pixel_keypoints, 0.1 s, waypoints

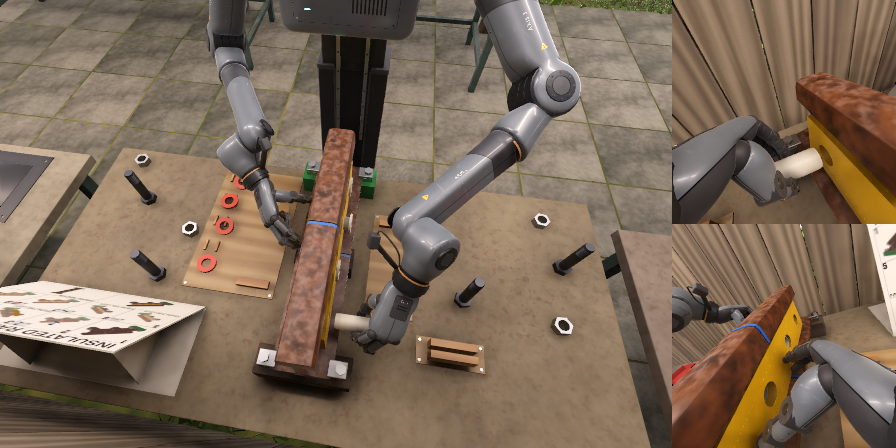R -71 -8 800, 86 34 38, -17 89 -41, 96, tips 17 -10 123, 29 107 123, 6 104 125, -13 40 66. L 48 199 664, -40 41 82, 18 -84 51, 24, tips 17 -23 124, 25 -64 125, 6 -62 124, -14 -43 56. Base. Camera 795, 0 -51 -86

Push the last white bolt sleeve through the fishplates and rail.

R424467496476464496468525500t500500500i500496502m500500500r500500500 L553632507522639500520661511t503479495i499512496m500507498r500500500 B500500500
